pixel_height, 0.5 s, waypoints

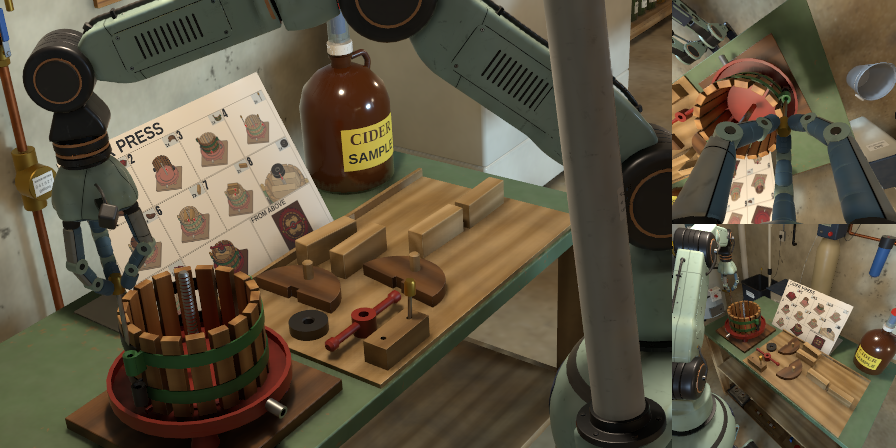R -306 608 1076, 5 100 -2, -99 5 13, 11, tips 0 -14 147, 12 7 146, -12 7 147. Base. Camera 865, -4 46 89, 100 8 0

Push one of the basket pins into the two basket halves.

R116284247501500499489t500507497i492495496m508494496 B500500500
